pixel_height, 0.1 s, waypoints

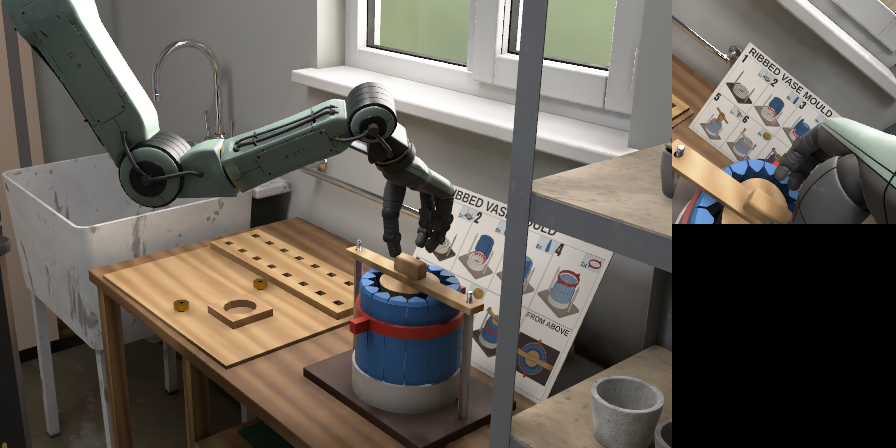R 125 533 1330, -5 100 -4, 79 6 61, 48, tips 19 23 149, 31 89 150, 8 90 150, -13 49 78. Camera 814, 0 35 94, 100 0 0

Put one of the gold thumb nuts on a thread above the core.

R403233291499500502498t500501500i500500500m501499500r500500501
